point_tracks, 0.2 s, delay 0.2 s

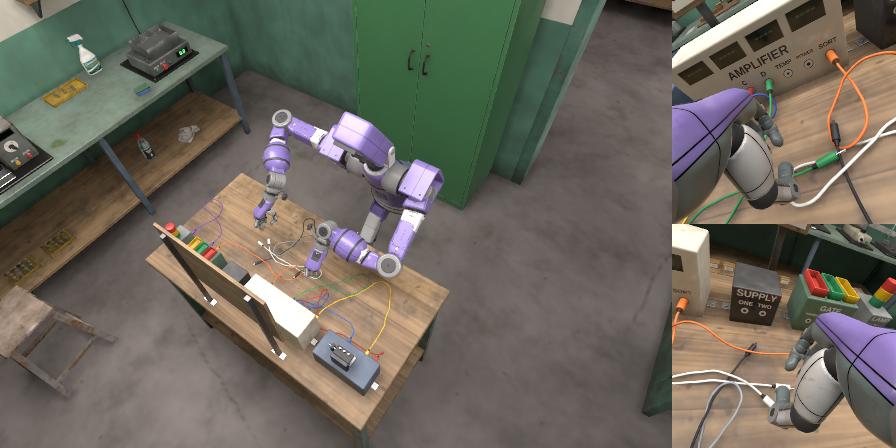R -302 12 1850, 19 73 66, -87 43 -22, 11, tips 17 28 106, 17 65 108, 7 44 74, -10 40 66. L -102 199 1783, -3 53 84, 45 -75 49, 11, tips 17 -28 106, 18 -66 108, 7 -43 74, -10 -40 66. Base. Camera 2427, -8 -58 -81
0: (259.1, 205.4, 1.771)
1: (270.6, 224.2, 1.854)
2: (264.2, 227.2, 1.847)
3: (0.017, 0.028, 0.106)
4: (0.017, 0.065, 0.108)
5: (0.007, 0.044, 0.074)
6: (-0.010, 0.040, 0.066)
10: (311.0, 256.3, 1.682)
11: (313.1, 266.4, 1.791)
12: (309.6, 272.2, 1.775)
13: (0.017, -0.028, 0.106)
14: (0.018, -0.066, 0.108)
15: (0.007, -0.043, 0.074)
16: (-0.010, -0.040, 0.066)
base: (0.000, 0.000, 0.000)

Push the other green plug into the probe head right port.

0: (259.0, 205.5, 1.771)
1: (270.6, 224.3, 1.854)
2: (264.2, 227.3, 1.847)
3: (0.017, 0.029, 0.106)
4: (0.017, 0.066, 0.108)
6: (-0.010, 0.040, 0.065)
10: (308.2, 260.3, 1.720)
11: (308.4, 268.9, 1.831)
12: (304.8, 274.5, 1.816)
13: (0.017, -0.028, 0.107)
15: (0.007, -0.044, 0.073)
